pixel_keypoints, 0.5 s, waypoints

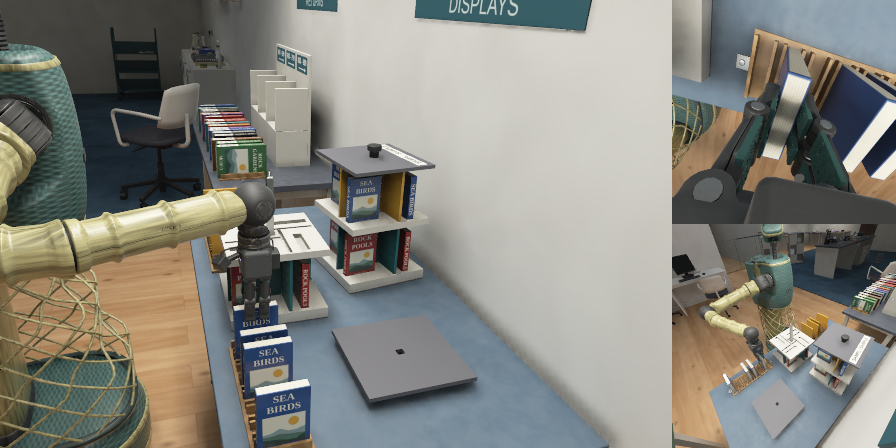R -167 175 1072, -4 92 39, 31 38 -87, 20. Base. Camera 725, 4 -92 -39

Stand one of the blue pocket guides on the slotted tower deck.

R425425472424506465429511484 B500500500
